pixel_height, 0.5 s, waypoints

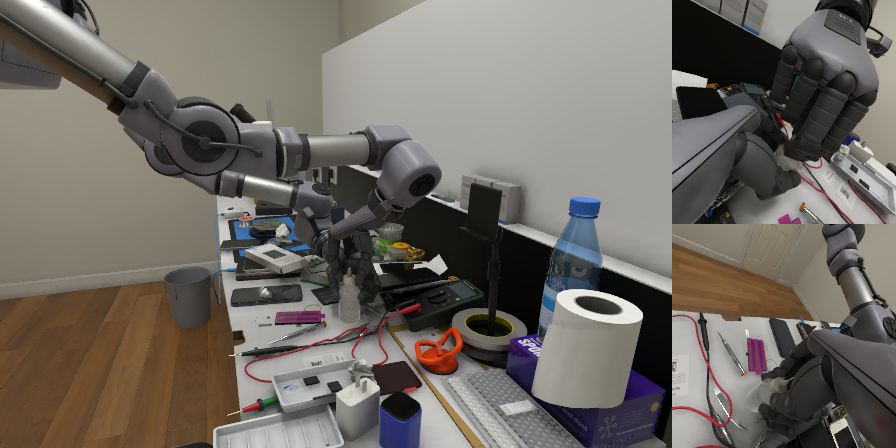R 23 288 664, 0 100 0, -85 0 53, 18, tips 15 28 124, 22 62 126, 5 60 126, -12 43 56, -28 40 51. L 23 330 664, -12 50 -86, -99 1 14, 31, tips 17 -24 124, 22 -69 125, 5 -70 124, -12 -43 56, -28 -40 51. Base. Camera 378, 0 28 96, 100 1 0

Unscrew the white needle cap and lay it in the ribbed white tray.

R348274090500612499513t500496500i501508499m500508499r500497507l501498506 L346298042500500501485t503454479i498526491m500524490r500500500l500500500
